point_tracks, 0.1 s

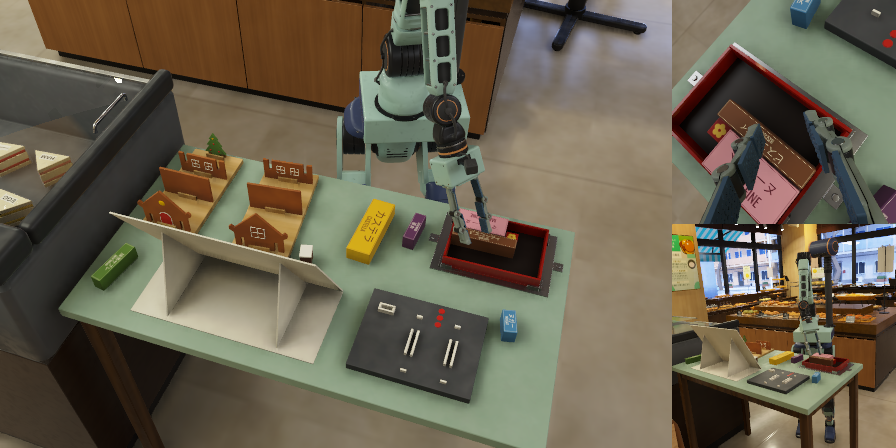R 306 11 1487, 31 90 32, -84 42 -36, 48. Base. Camera 1180, -1 -68 -73
0: (459.9, 178.4, 1.448)
1: (484.9, 221.7, 1.499)
2: (461.5, 234.6, 1.475)
base: (0.000, 0.000, 0.000)

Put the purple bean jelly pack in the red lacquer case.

0: (456.2, 176.1, 1.451)
1: (478.2, 222.4, 1.498)
2: (451.8, 232.0, 1.480)
